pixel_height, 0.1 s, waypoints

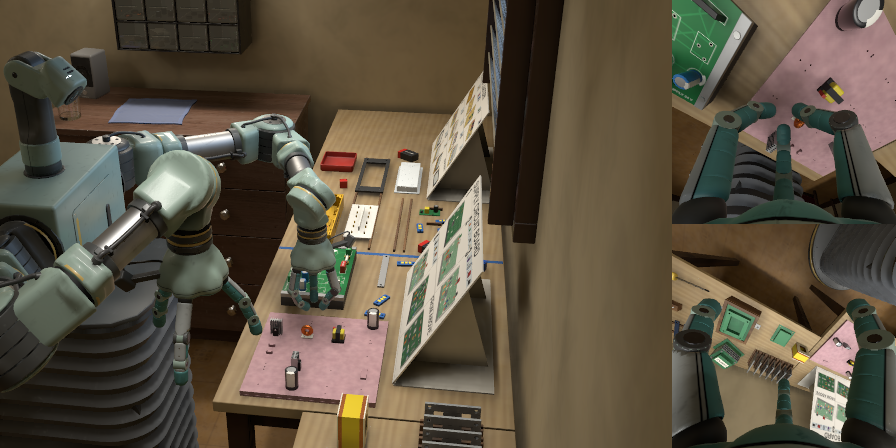R -193 666 953, 0 100 0, 14 0 99, 142, tips 0 -82 147, 71 41 147, -71 41 147. L -48 923 1454, 1 100 1, 89 -1 -45, 22, tips 0 19 146, 17 -10 147, -16 -10 146. Base. Camera 984, 0 46 89, 100 0 0

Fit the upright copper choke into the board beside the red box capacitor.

R198338318500500500500 L305319043499522502499t500500500i500500500m500500500 B500500500
